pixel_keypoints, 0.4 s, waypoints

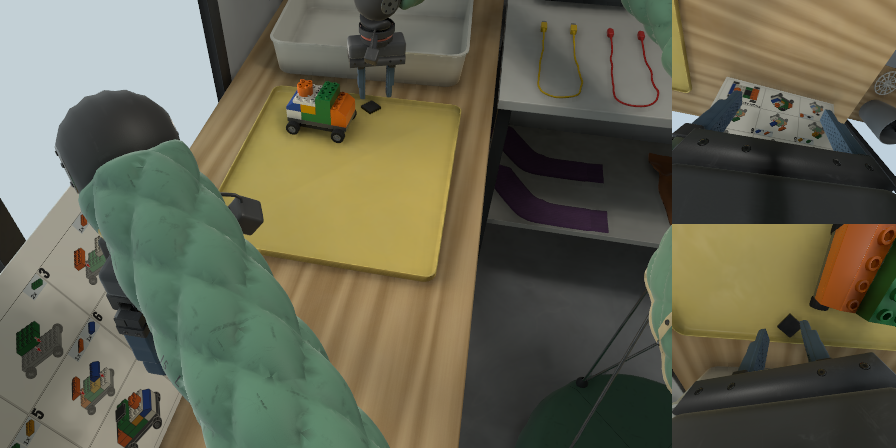R 83 -279 1259, 3 69 73, -100 8 -3, 44. L -156 87 601, 3 69 72, -20 71 -67, 110. Camera 780, -3 -69 -73

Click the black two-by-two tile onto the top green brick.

R538225502551294510524311492 L314507500319713501367555500
